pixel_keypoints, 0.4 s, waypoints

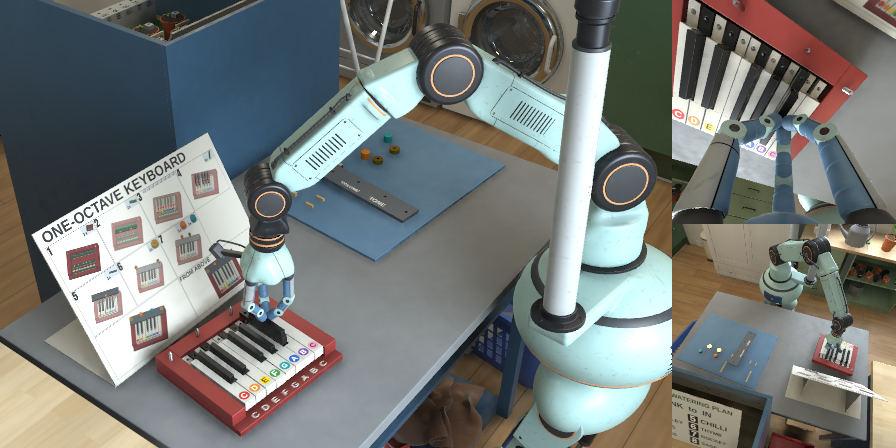R -123 155 1579, -4 82 56, 68 -39 62, 0, tips 0 -11 146, 5 3 146, -6 3 146. Base. Camera 1140, 1 -81 -59

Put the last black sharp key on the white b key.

R431558505427641505435634505t500511494i486492490m515492490 B500500500
